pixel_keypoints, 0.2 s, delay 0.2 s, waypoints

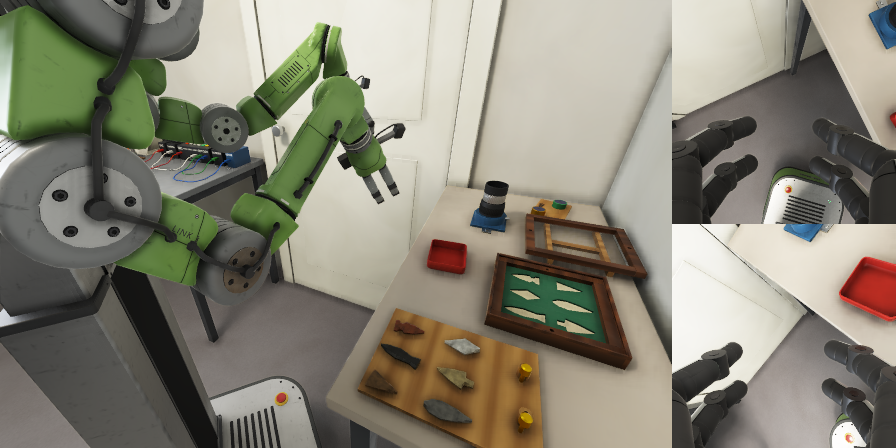R 104 -100 707, 40 40 82, 29 80 -53, 67, tips 18 -41 147, 18 41 147, -18 41 147, -18 -41 147. L 64 -242 859, 34 69 63, 57 38 -73, 45, tips 18 31 147, 18 -31 146, -18 -31 146, -18 31 146. Base. Camera 459, -4 -87 -49

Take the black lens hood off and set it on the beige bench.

R526389499535414501550458496t500500500i500500500m500500500r500500500 L508312499530375495513368503t500500500i500500500m500500500r500500500 B605566428
